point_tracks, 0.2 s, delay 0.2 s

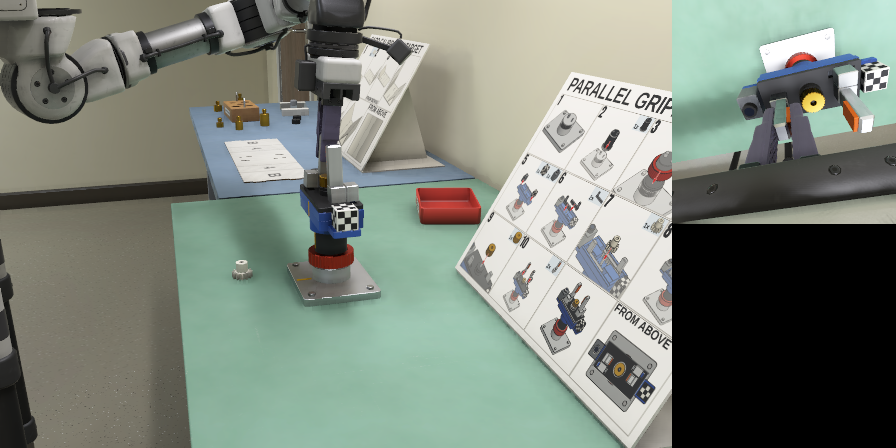R -13 -95 922, -7 95 29, 24 30 -92, 14. Base. Camera 367, -2 -95 -31
0: (332.1, 55.5, 0.887)
1: (322.5, 147.0, 0.938)
2: (328.4, 152.5, 0.906)
base: (0.000, 0.000, 0.000)

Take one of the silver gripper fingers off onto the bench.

0: (336.1, 49.7, 0.886)
1: (325.2, 142.7, 0.929)
2: (328.7, 145.7, 0.911)
